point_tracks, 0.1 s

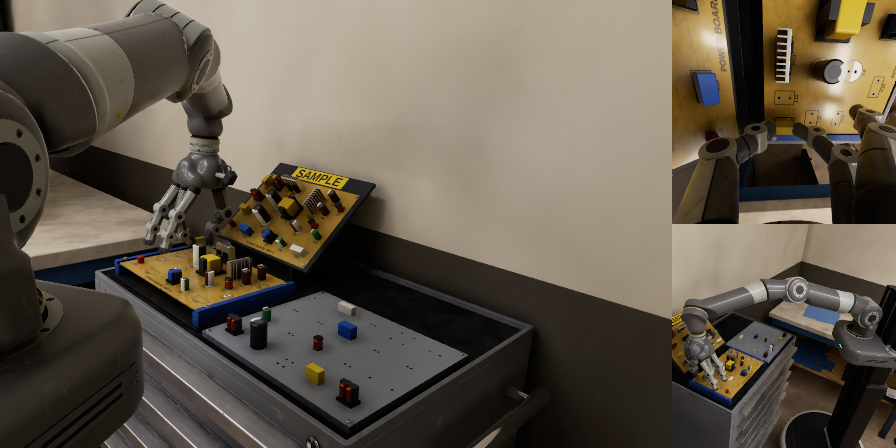R -286 24 1111, -11 97 21, -70 8 -71, 18, tips 0 -22 176, 30 94 177, 0 20 177, -30 95 176. Base. Camera 378, 5 -96 -26
0: (201.8, 177.9, 1.086)
1: (206.8, 233.6, 1.124)
2: (190.7, 235.3, 1.097)
3: (0.000, -0.022, 0.176)
4: (0.030, 0.094, 0.177)
5: (0.000, 0.020, 0.177)
6: (-0.030, 0.095, 0.176)
base: (0.000, 0.000, 0.000)

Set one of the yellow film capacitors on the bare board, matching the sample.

0: (201.8, 180.3, 1.087)
1: (203.8, 236.2, 1.121)
2: (193.8, 237.3, 1.104)
3: (0.000, -0.010, 0.172)
5: (0.000, 0.002, 0.170)
6: (-0.030, 0.096, 0.176)
